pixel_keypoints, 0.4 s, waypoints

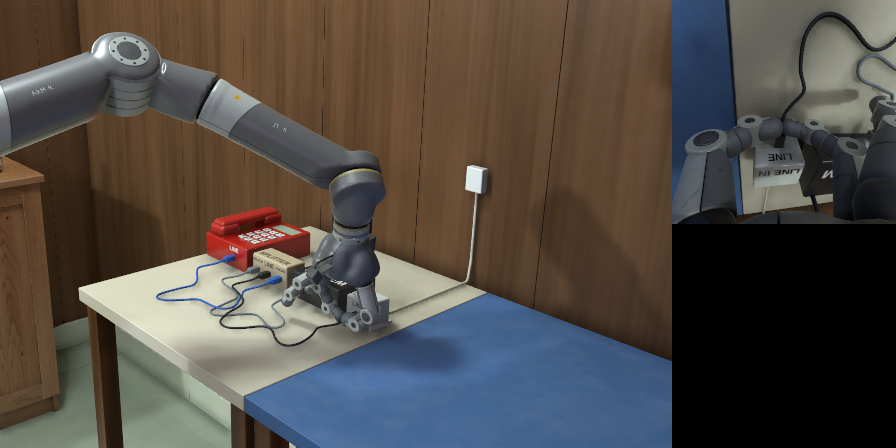R 11 171 1401, -7 86 50, -74 -38 55, 0, tips 0 -13 158, 30 108 170, 0 7 161, -30 108 169. Base. Camera 1409, 3 -95 -31

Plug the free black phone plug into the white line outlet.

R511558500512649496497635503t500492500i500517488m500512499r500516487 B500500500
